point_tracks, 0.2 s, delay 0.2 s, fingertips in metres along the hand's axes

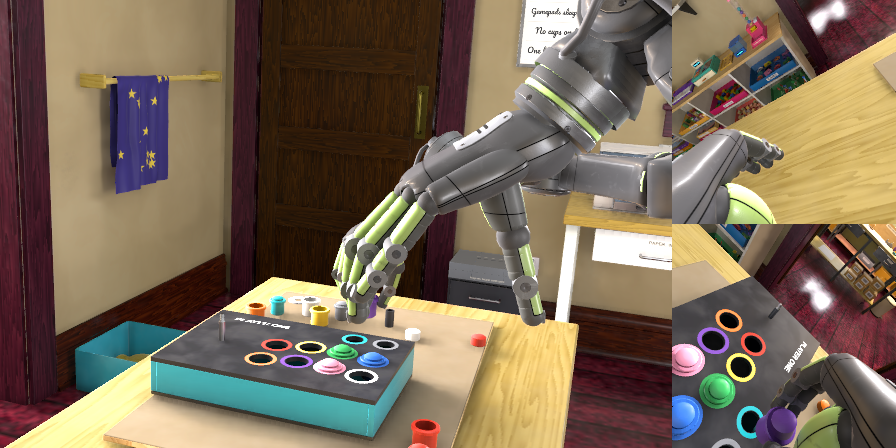R 45 103 1065, -4 97 22, -99 -7 14, 23, tips 15 28 124, 24 67 125, 6 66 125, -10 43 56, -22 42 51. L 76 54 527, -5 97 23, 100 6 -6, 96, tips 15 12 123, 21 -106 124, 4 -106 125, -13 -107 122, -28 -104 102. Base. Camera 461, 5 -97 -23
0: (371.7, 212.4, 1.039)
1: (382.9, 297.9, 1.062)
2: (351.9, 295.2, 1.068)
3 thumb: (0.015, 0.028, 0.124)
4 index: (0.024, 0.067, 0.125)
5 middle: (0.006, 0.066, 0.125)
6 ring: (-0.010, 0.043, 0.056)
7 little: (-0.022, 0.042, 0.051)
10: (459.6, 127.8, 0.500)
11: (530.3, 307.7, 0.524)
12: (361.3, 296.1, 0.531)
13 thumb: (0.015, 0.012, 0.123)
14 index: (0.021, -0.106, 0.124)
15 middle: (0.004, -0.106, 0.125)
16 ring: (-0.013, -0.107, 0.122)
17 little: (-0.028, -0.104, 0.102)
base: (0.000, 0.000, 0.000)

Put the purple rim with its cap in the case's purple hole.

0: (319.9, 227.0, 0.971)
1: (327.5, 317.1, 0.997)
2: (305.6, 316.0, 0.997)
3 thumb: (0.016, 0.040, 0.121)
4 index: (0.023, 0.060, 0.123)
5 middle: (0.006, 0.060, 0.123)
7 little: (-0.022, 0.042, 0.050)
10: (460.2, 128.1, 0.500)
11: (530.7, 308.2, 0.523)
12: (361.6, 296.5, 0.531)
